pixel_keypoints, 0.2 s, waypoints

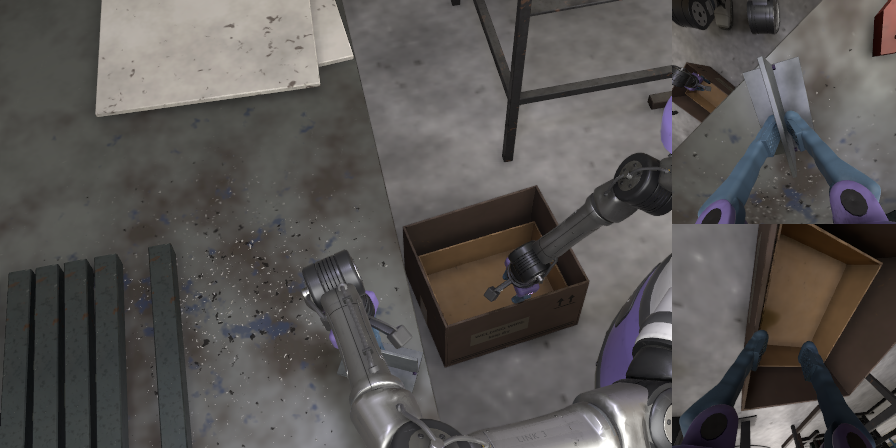R 404 141 2089, 3 30 95, -31 -90 29, 40. L 55 199 1409, 28 58 77, -30 81 -50, 4. Camera 2093, -9 -55 -83

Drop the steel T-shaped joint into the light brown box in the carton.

R684571500 L515623490535692491538676489
